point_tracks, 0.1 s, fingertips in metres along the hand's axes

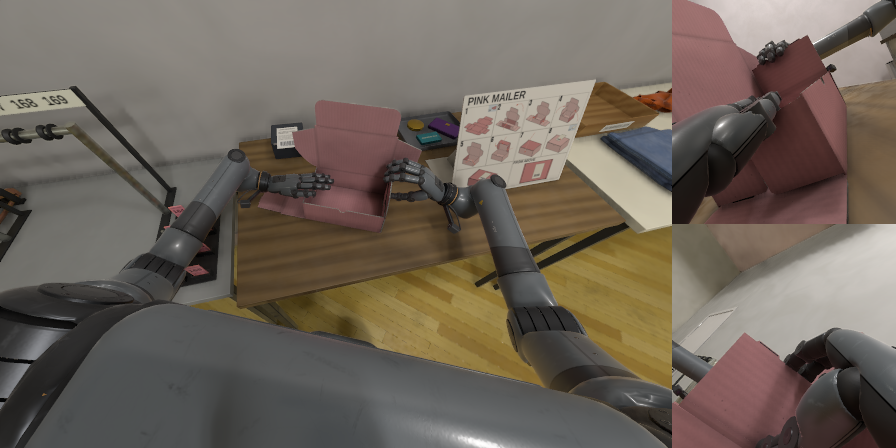R 156 -101 620, -91 1 41, -34 -56 -75, 59, tips 17 13 125, 27 89 125, 6 87 125, -17 92 121. L -90 -69 732, 58 54 62, -82 43 39, 27, tips 54 -104 74, 33 -143 97, 6 -153 101, -22 -143 98. Base. Head 12 58. Camera 1372, 0 -53 -85
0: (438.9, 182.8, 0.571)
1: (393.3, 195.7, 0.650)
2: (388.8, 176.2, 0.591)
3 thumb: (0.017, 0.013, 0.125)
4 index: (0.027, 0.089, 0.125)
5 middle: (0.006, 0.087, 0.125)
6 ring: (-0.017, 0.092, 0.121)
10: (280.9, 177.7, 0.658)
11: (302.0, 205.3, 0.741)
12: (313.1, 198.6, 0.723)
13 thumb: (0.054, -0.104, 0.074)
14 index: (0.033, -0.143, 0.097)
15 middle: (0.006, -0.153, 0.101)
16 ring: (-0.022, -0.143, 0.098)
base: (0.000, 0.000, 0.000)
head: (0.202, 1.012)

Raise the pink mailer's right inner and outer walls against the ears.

0: (433.6, 180.6, 0.574)
1: (390.7, 194.9, 0.655)
2: (384.5, 181.0, 0.613)
3 thumb: (0.018, 0.031, 0.122)
4 index: (0.026, 0.070, 0.124)
5 middle: (0.006, 0.082, 0.124)
6 ring: (-0.017, 0.089, 0.121)
10: (282.2, 182.2, 0.676)
11: (302.0, 209.4, 0.758)
12: (313.1, 202.9, 0.741)
13 thumb: (0.053, -0.104, 0.074)
14 index: (0.033, -0.143, 0.096)
15 middle: (0.006, -0.152, 0.102)
16 ring: (-0.020, -0.142, 0.101)
